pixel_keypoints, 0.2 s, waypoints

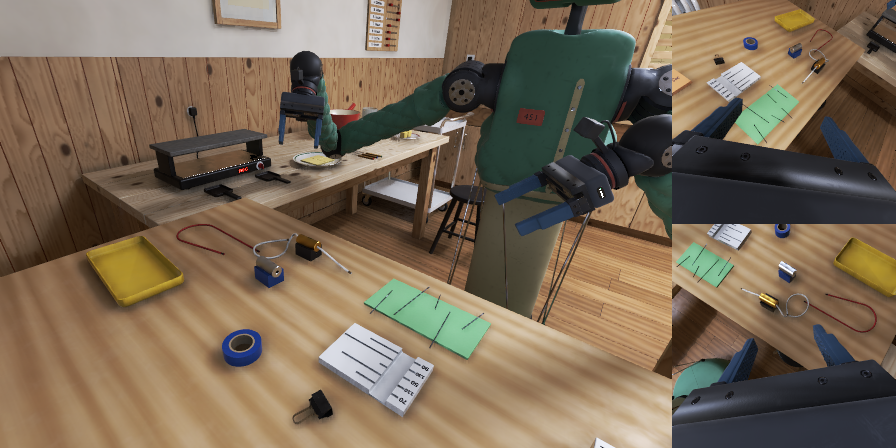R -95 -213 901, -8 98 -20, -99 -10 -10, 79. L 295 -22 584, -83 44 35, 14 -44 89, 110. Camera 447, 2 -90 -44

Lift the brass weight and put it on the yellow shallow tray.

R460324464477393477441390464 L752427500664457500688505500
